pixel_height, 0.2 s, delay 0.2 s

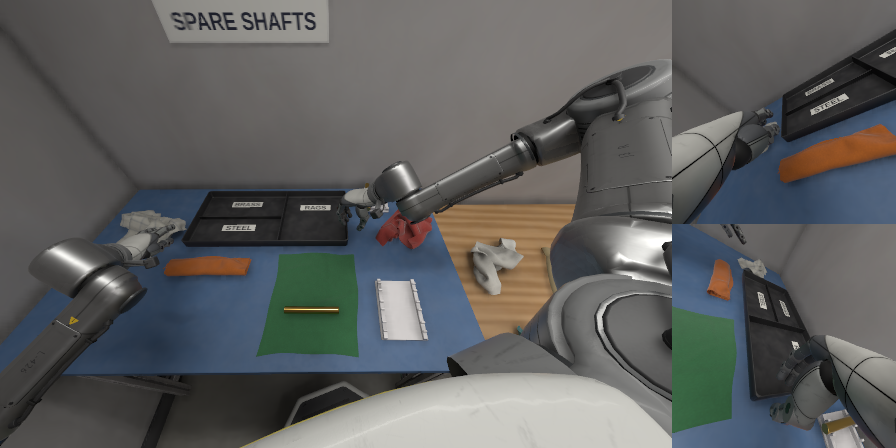R 51 526 471, 0 100 -1, -80 1 59, 35, tips 14 25 134, 25 76 136, 6 76 136, -12 76 131. L -449 516 319, -3 100 8, 30 9 -95, 38, tips 30 -104 102, 29 -155 105, 5 -162 115, -19 -156 105. Base. Head -18 48. Camera 629, 0 75 67, 100 0 0

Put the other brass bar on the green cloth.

R361206105500467501501t500500500m500500500r500500500 L166263113500500500501t500500500i500500500m500497496 B500500500 E501500
